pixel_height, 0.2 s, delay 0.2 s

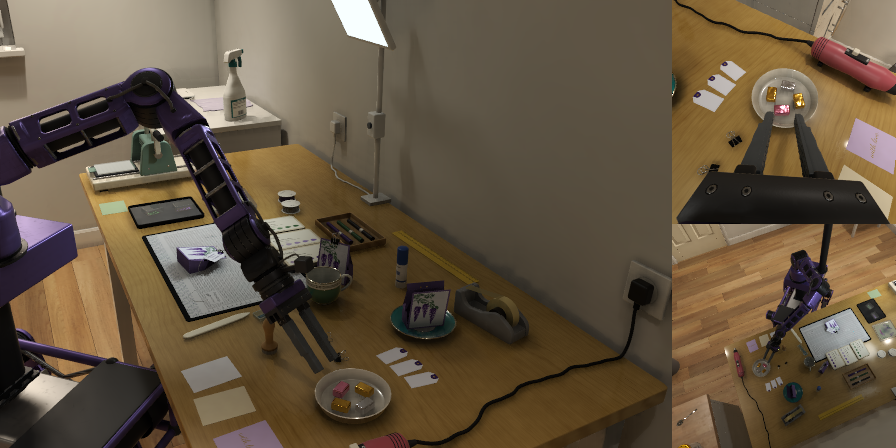R -14 650 875, 55 73 -40, -59 0 -81, 30. Camera 710, 0 41 91, 100 -1 0

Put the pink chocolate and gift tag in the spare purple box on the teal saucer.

R331369043510503512507
